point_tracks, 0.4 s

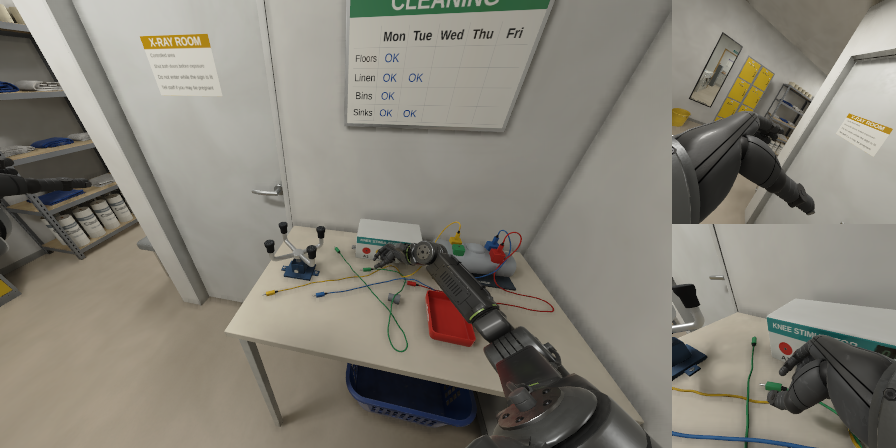R 141 133 782, -67 62 40, 0 -54 84, 13, tips 13 21 104, 13 58 105, 5 37 62, -8 34 55, -18 33 50. L -401 -67 306, 2 -38 92, 97 23 7, 81, tips 13 10 103, 18 -89 104, 3 -89 105, -11 -90 102, -24 -88 86. Base. Head -28 33. Camera 604, 0 -84 -55
0: (402.7, 240.9, 0.734)
1: (376.0, 264.3, 0.768)
2: (374.6, 257.8, 0.796)
3: (0.013, 0.021, 0.104)
4: (0.013, 0.058, 0.105)
5: (0.005, 0.037, 0.062)
6: (-0.008, 0.034, 0.055)
7: (-0.018, 0.033, 0.050)
10: (-128.3, 199.2, 0.195)
11: (80.0, 182.8, 0.310)
12: (1.6, 165.0, 0.303)
13: (0.013, 0.010, 0.103)
14: (0.018, -0.089, 0.104)
15: (0.003, -0.089, 0.105)
16: (-0.011, -0.090, 0.102)
17: (-0.024, -0.088, 0.086)
base: (0.000, 0.000, 0.000)
head: (-0.488, 0.575)

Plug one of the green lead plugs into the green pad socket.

0: (404.5, 243.5, 0.766)
1: (380.7, 268.2, 0.795)
2: (378.2, 261.6, 0.823)
7: (-0.017, 0.033, 0.049)
10: (-127.9, 199.0, 0.195)
11: (80.3, 182.6, 0.309)
12: (1.9, 164.9, 0.302)
head: (-0.485, 0.578)
